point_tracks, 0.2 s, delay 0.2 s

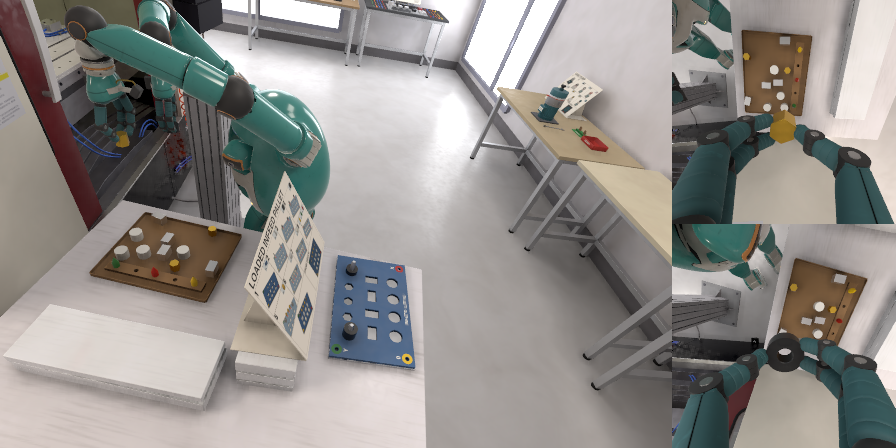R -489 -298 1030, -16 72 67, 12 69 -71, 33, tips 0 -25 145, 12 25 146, -12 24 146. L -530 -222 849, -15 73 67, -15 65 -74, 19, tips 0 18 145, 12 -20 146, -12 -17 146. Base. Camera 969, 15 -73 -67
0: (162.7, 82.0, 0.949)
1: (171.7, 118.1, 1.049)
2: (167.9, 126.7, 1.011)
3: (0.000, -0.025, 0.145)
4: (0.012, 0.025, 0.146)
5: (-0.012, 0.024, 0.146)
10: (103.3, 83.0, 0.769)
11: (113.0, 135.7, 0.834)
12: (122.8, 128.4, 0.864)
13: (0.000, 0.018, 0.145)
14: (0.012, -0.020, 0.146)
15: (-0.012, -0.017, 0.146)
base: (0.000, 0.000, 0.000)

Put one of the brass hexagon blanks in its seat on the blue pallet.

0: (163.6, 81.9, 0.949)
1: (172.0, 119.2, 1.043)
2: (169.2, 125.3, 1.016)
3: (0.000, -0.009, 0.140)
4: (0.012, 0.012, 0.143)
5: (-0.012, 0.011, 0.142)
10: (104.6, 82.6, 0.768)
11: (116.0, 134.0, 0.840)
12: (122.1, 129.4, 0.858)
13: (0.000, 0.005, 0.140)
14: (0.012, -0.008, 0.142)
15: (-0.012, -0.008, 0.143)
base: (-0.048, 0.032, 0.184)
